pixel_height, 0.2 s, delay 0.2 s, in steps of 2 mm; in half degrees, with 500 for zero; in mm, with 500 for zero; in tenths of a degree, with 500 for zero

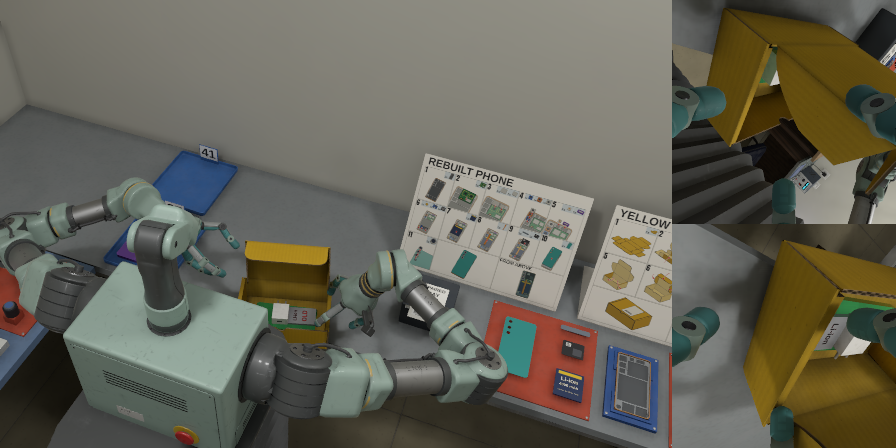R 69 1280 988, -46 87 17, -84 -49 23, 90, tips 0 -53 147, 45 26 146, -47 25 146. L -200 1202 1064, 74 64 -19, 52 -38 77, 85, tips 0 52 147, 43 -25 146, -44 -25 147. Base. Camera 2151, 4 71 71, 100 -6 0

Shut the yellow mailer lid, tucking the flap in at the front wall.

R335314431495502499501t500500500i500500500m493483500 L216270471484470519485t500496500i495502500m505502500 B500500500
